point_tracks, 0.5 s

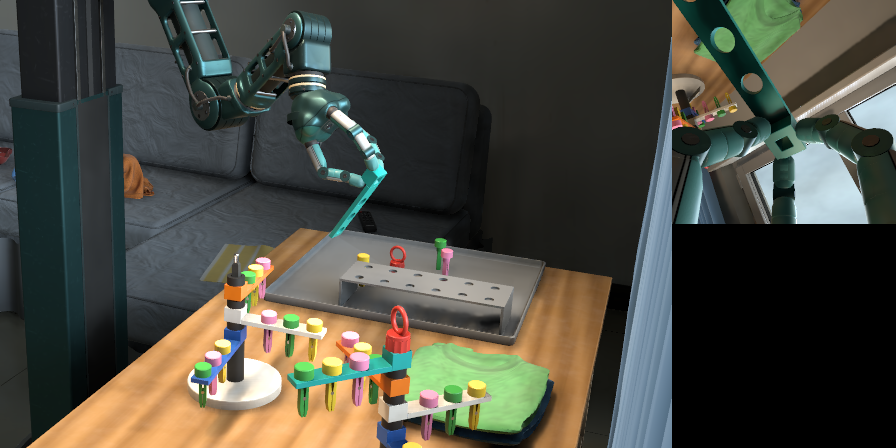R 48 -84 1480, 63 73 -25, 72 -67 -14, 25, tips 0 -21 152, 17 10 152, -20 11 152. Base. Camera 702, 5 -95 -32
0: (317.3, 113.2, 1.510)
1: (355.9, 178.4, 1.483)
2: (377.4, 158.2, 1.477)
3: (0.000, -0.021, 0.152)
4: (0.017, 0.010, 0.152)
5: (-0.020, 0.011, 0.152)
base: (0.000, 0.000, 0.000)

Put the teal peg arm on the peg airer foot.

0: (291.3, 89.1, 1.385)
1: (313.9, 169.0, 1.370)
2: (333.6, 161.0, 1.372)
3: (0.000, -0.012, 0.148)
4: (0.010, 0.006, 0.149)
5: (-0.011, 0.002, 0.147)
